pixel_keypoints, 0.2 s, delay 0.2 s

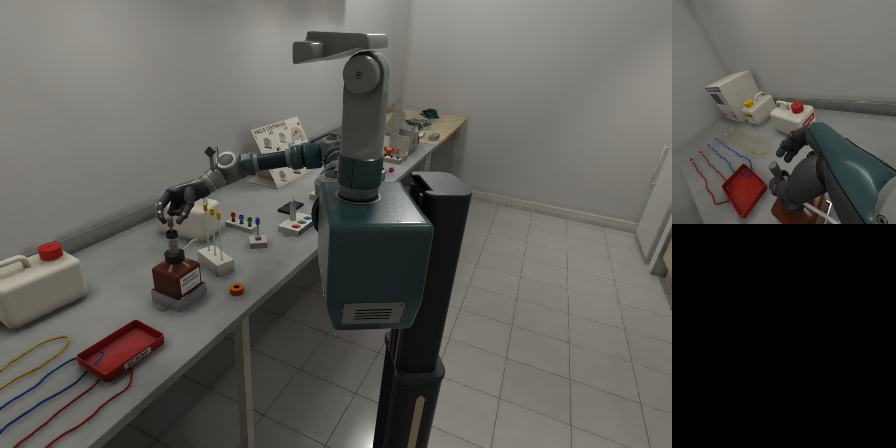R -441 -15 1122, -14 86 -48, -99 -10 10, 30, tips 15 24 125, 24 68 125, 6 69 125, -10 40 66, -22 39 59. Base. Camera 745, 5 -90 -43

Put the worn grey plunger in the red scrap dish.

R348443493340500493328498492t500508500i500492500m500492500r500500500l500500500 B500500500
